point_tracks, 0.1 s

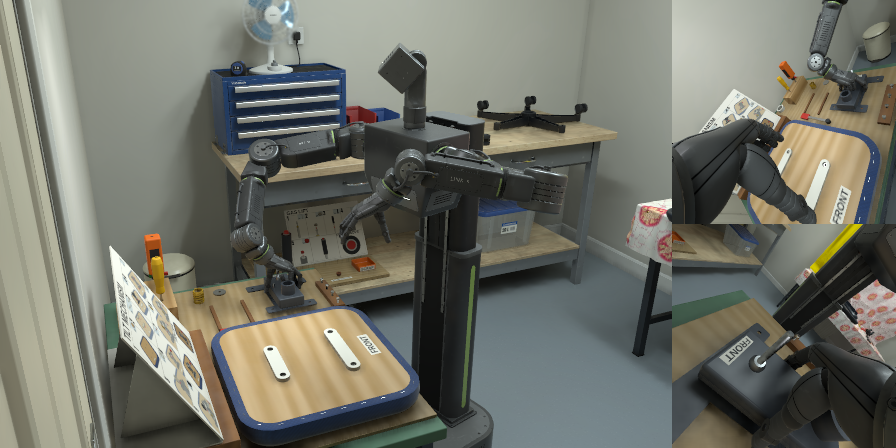R -158 188 1862, 3 95 32, 93 -14 33, 81, tips 13 -10 104, 20 88 105, 5 89 105, -8 34 55, -18 33 50. L 70 33 1450, 2 93 37, 99 4 -14, 81, tips 13 10 103, 18 -89 104, 3 -90 105, -11 -90 102, -24 -88 86. Base. Camera 890, -1 -93 -36
0: (279.1, 248.5, 1.823)
1: (265.0, 289.4, 1.845)
2: (297.6, 283.3, 1.878)
3: (0.013, -0.010, 0.104)
4: (0.020, 0.088, 0.105)
5: (0.005, 0.089, 0.105)
6: (-0.008, 0.034, 0.055)
7: (-0.018, 0.033, 0.050)
10: (365.2, 187.7, 1.406)
11: (387.0, 238.0, 1.443)
12: (343.6, 236.3, 1.457)
13: (0.013, 0.010, 0.103)
14: (0.018, -0.089, 0.104)
15: (0.003, -0.090, 0.105)
16: (-0.011, -0.090, 0.102)
17: (-0.024, -0.088, 0.086)
base: (0.000, 0.000, 0.000)

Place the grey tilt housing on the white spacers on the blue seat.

0: (279.1, 248.4, 1.823)
1: (265.8, 289.1, 1.846)
2: (297.0, 283.3, 1.878)
3: (0.012, -0.004, 0.105)
4: (0.020, 0.083, 0.106)
5: (0.005, 0.084, 0.105)
10: (365.2, 187.6, 1.406)
11: (387.0, 238.0, 1.443)
12: (343.5, 236.2, 1.457)
